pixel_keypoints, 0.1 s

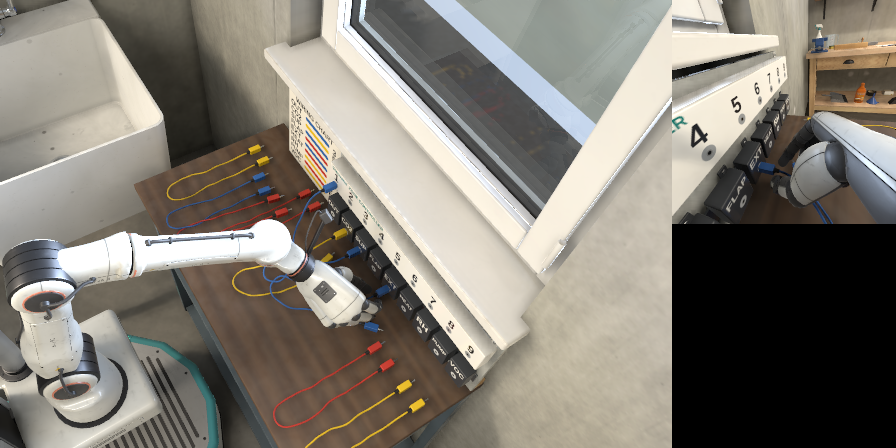R 79 164 1315, 50 16 85, 52 73 -44, 7, tips 21 46 177, 22 87 178, 9 62 102, -14 57 94, -30 55 81. Base. Camera 1248, 7 -55 -83

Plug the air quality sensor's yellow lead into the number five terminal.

R508601500529597501538615499t500500500i500501500m500500502r500500499l500500502 B500500500
